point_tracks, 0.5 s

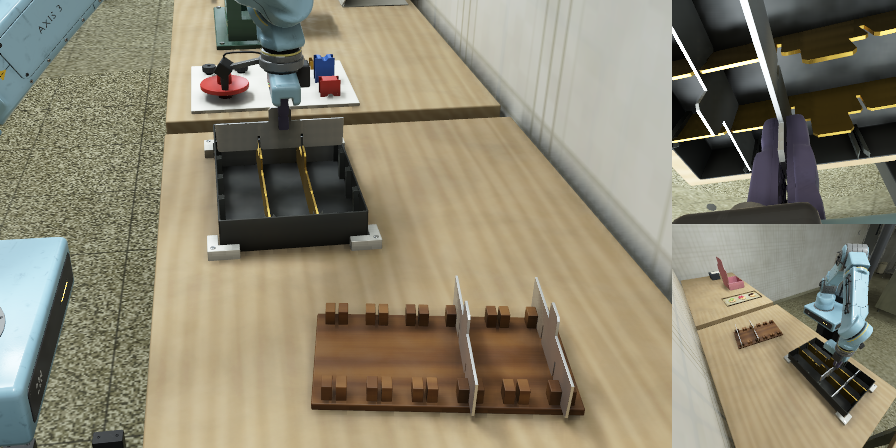R -85 -168 1353, -1 87 50, 15 49 -86, 2. Base. Camera 635, 1 -87 -49
0: (280.2, 46.8, 1.293)
1: (281.5, 116.5, 1.363)
2: (282.8, 121.8, 1.343)
base: (0.000, 0.000, 0.000)

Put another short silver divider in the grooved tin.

0: (280.3, 54.2, 1.299)
1: (281.3, 123.7, 1.367)
2: (282.5, 128.5, 1.349)
